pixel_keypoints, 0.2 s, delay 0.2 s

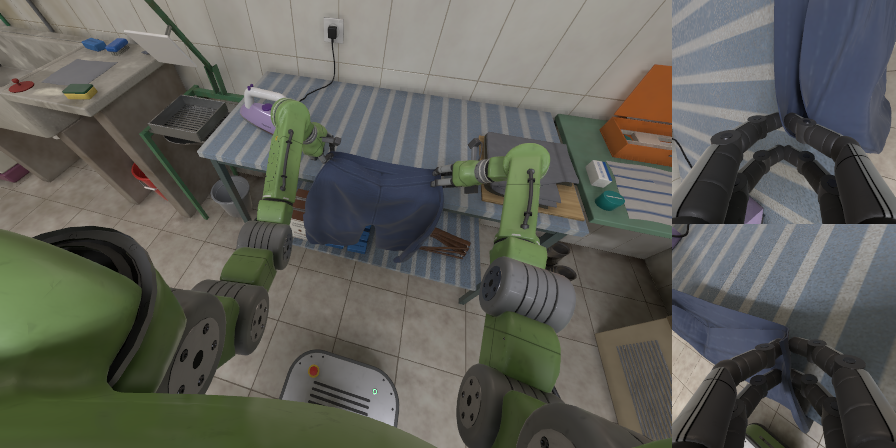R 315 -139 778, -39 -4 92, 92 0 39, 0, tips 17 -4 148, 18 12 147, -18 7 148, -18 -9 148. L -33 -240 838, 30 5 95, -25 97 3, 0, tips 19 7 147, 18 -7 148, -18 -4 147, -18 5 147. Base. Camera 1443, 0 -55 -83

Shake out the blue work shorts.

R633420504598428504602429504t501533477i500456469m500455465r500545465 L476369506490394505491385505t499466478i500546464m500543465r500457466 B500500500
